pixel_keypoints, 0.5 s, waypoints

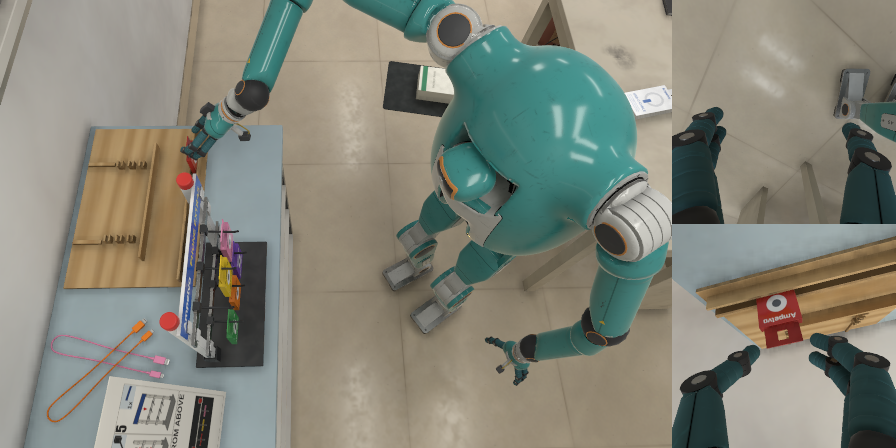R -349 -206 1178, -72 31 62, -8 85 -52, 55, tips 0 -36 146, 12 36 146, -12 36 147. L 533 432 1533, -3 40 92, -55 -77 32, 126, tips 0 75 145, 12 -74 147, -12 -74 147. Base. Camera 1916, 3 -40 -92

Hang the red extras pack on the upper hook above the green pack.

R380350516356362516348400513t500500500i500500500m500500499 L679693500 B500500500
